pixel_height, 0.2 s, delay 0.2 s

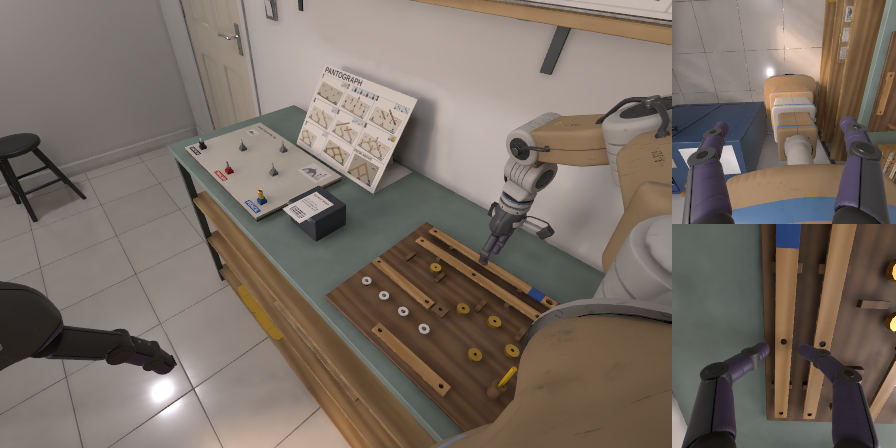R 367 581 531, 0 100 0, -75 0 -66, 33, tips 0 -25 146, 0 25 147. L -211 286 86, 0 100 -1, 76 0 65, 126, tips 0 75 146, 0 -74 147. Base. Head -40 42. Camera 637, 0 67 74, 100 0 0

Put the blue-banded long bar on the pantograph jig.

R487260033500500500501t500499500i500500500 L063421351 B500500500 E500500
